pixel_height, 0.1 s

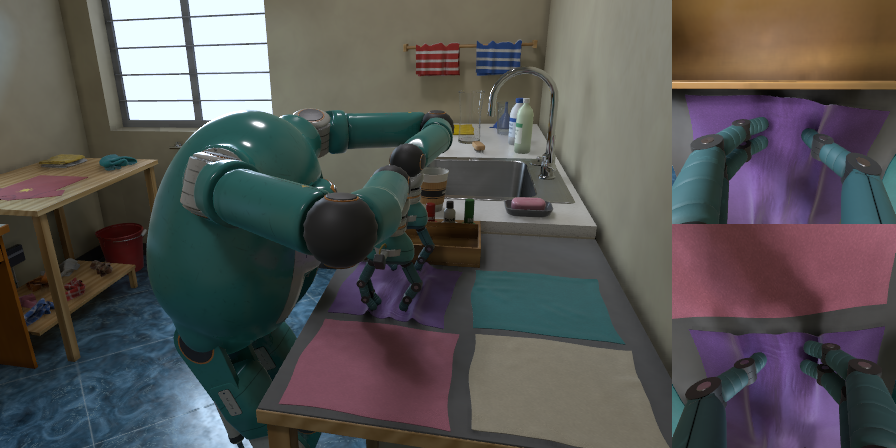R 85 499 905, -1 100 0, -96 -1 29, 38, tips 0 -28 146, 12 30 147, -12 25 147. L 139 499 1083, 0 100 1, 96 1 -29, 36, tips 0 28 146, 12 -25 147, -12 -25 147. Base. Camera 524, -1 35 94, 100 4 0

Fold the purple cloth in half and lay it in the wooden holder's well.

R387301025501504500496t500502500i500496499m500500500 L407262026500504500499t500498499i500500500m500500500 B500500500
